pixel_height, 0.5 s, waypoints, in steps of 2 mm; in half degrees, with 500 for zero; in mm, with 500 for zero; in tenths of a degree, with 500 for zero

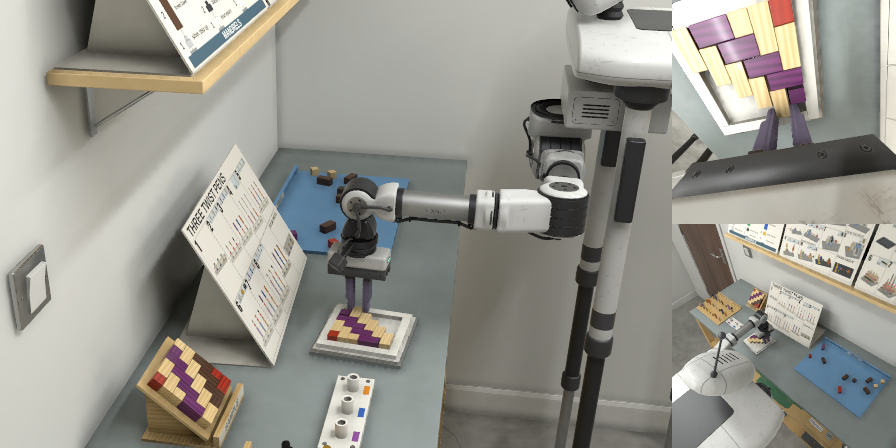R 51 882 1502, 1 100 0, -96 1 27, 18. Base. Camera 1780, 0 43 90, 100 -1 0

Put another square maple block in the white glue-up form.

R358298456500500500513 B500500500
